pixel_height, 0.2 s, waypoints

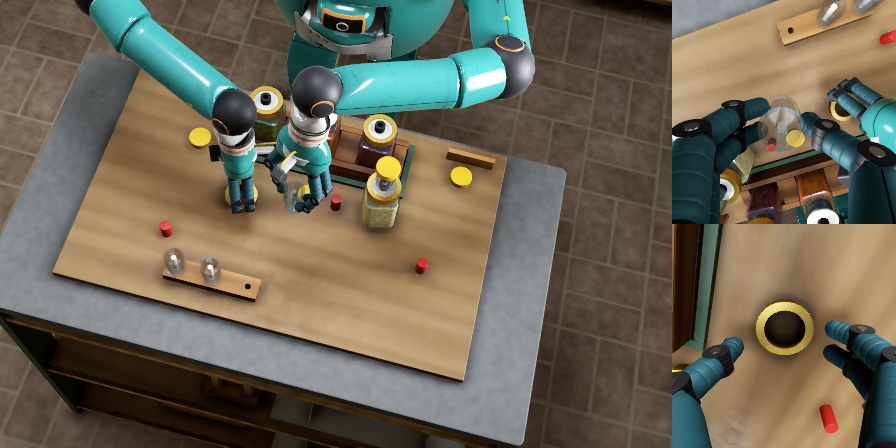R -92 1413 764, 1 100 0, 14 0 -99, 69, tips 0 -44 146, 12 42 147, -12 42 147. L 4 1265 672, -12 98 -17, -82 -1 58, 25, tips 0 21 145, 12 -21 146, -12 -21 146. Base. Camera 1479, 5 90 44, 100 -6 0

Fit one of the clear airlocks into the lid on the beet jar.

R240185062500500500501t500500500i500500500m500500500 L318168224501486500486t500482493i500516494m500514495 B500500500
